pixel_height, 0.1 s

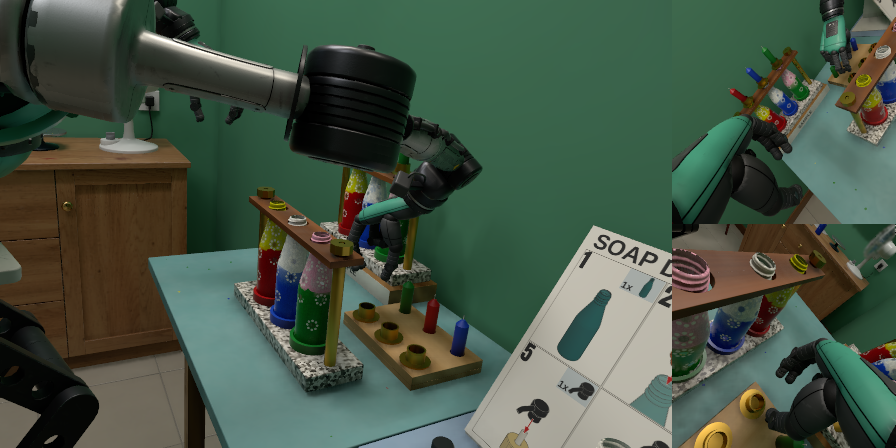R 89 322 781, -1 100 -1, -76 0 65, 39, tips 15 20 124, 24 73 126, 6 74 125, -10 40 66, -21 39 60. L -216 129 991, 1 100 1, -100 1 -7, 39, tips 15 -20 125, 24 -74 125, 6 -74 125, -10 -41 66, -22 -39 59. Base. Camera 435, 3 31 95, 100 -9 0

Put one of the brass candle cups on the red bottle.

R369280088500500500501t499499500m500500500r500500500l500500500 L214115306500500500499t500501500i500500500m500500500r500500500l500500500 B500500500
